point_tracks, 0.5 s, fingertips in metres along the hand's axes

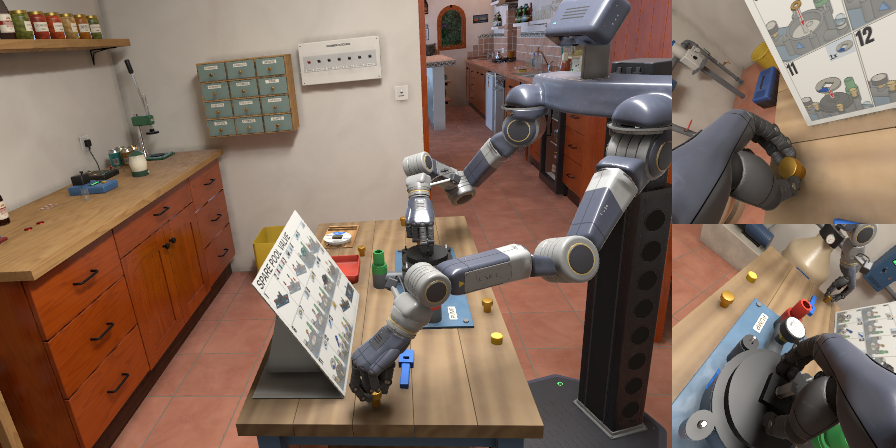R 252 65 1363, 9 94 33, -14 34 -93, 47, tips 15 15 124, 24 77 126, 7 77 125, -10 40 65, -22 39 58. L 75 322 949, 10 94 34, 94 -20 27, 19, tips 15 -29 124, 24 -63 126, 6 -63 125, -10 -40 62, -21 -40 56. Base. Camera 659, -10 -93 -34
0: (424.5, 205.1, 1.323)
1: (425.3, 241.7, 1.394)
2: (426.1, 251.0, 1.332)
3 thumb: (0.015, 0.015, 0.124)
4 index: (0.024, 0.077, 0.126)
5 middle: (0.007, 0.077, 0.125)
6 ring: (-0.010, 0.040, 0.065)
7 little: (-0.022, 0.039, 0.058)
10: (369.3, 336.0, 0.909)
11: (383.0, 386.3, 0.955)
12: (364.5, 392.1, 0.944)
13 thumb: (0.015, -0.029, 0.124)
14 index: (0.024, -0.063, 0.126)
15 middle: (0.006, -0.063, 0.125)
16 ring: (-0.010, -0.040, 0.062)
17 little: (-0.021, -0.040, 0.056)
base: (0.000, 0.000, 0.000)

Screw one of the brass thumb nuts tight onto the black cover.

0: (421.7, 182.6, 1.336)
1: (423.3, 220.1, 1.406)
2: (422.4, 228.2, 1.345)
3 thumb: (0.015, 0.016, 0.124)
4 index: (0.024, 0.077, 0.125)
5 middle: (0.007, 0.078, 0.125)
7 little: (-0.021, 0.039, 0.059)
10: (369.2, 336.0, 0.909)
11: (379.4, 387.5, 0.953)
12: (368.1, 391.0, 0.946)
13 thumb: (0.016, -0.045, 0.121)
14 index: (0.023, -0.054, 0.124)
15 middle: (0.006, -0.055, 0.123)
16 ring: (-0.010, -0.041, 0.057)
17 little: (-0.021, -0.041, 0.052)
